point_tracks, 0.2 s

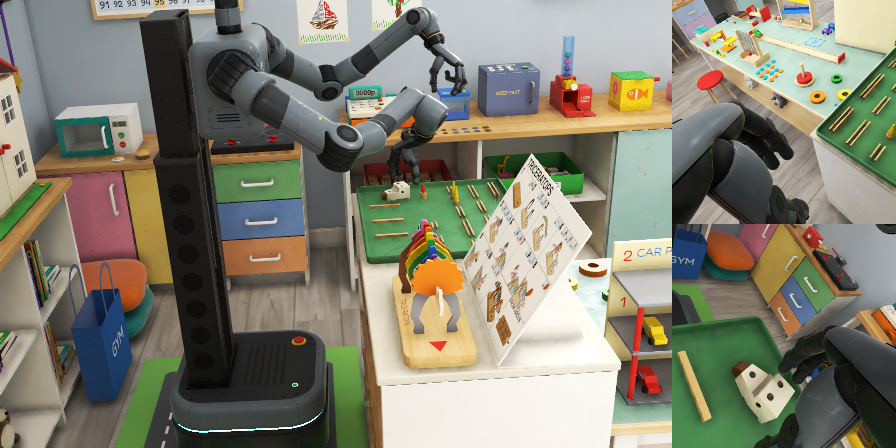R 194 -134 2115, 8 92 38, -55 -28 79, 70, tips 17 4 123, 27 90 125, 6 90 125, -13 40 67. L 325 -404 2264, -16 97 16, -93 -21 31, 42, tips 17 -17 124, 26 -76 125, 6 -76 124, -13 -40 66. Base. Camera 814, -6 -91 -40
0: (402.3, 133.8, 2.068)
1: (414.6, 178.9, 2.079)
2: (394.6, 171.5, 2.150)
3: (0.017, 0.004, 0.123)
4: (0.027, 0.090, 0.125)
5: (0.006, 0.090, 0.125)
6: (-0.013, 0.040, 0.067)
10: (451.1, 47.8, 2.245)
11: (433.5, 86.7, 2.274)
12: (453.7, 89.9, 2.255)
13: (0.017, -0.017, 0.124)
14: (0.026, -0.076, 0.125)
15: (0.006, -0.076, 0.124)
16: (-0.013, -0.040, 0.066)
base: (0.000, 0.000, 0.000)

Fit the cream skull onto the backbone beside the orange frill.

0: (400.0, 133.6, 2.082)
1: (409.3, 179.2, 2.091)
2: (393.6, 170.3, 2.167)
4: (0.028, 0.089, 0.124)
6: (-0.013, 0.041, 0.067)
14: (0.027, -0.076, 0.125)
15: (0.006, -0.077, 0.124)
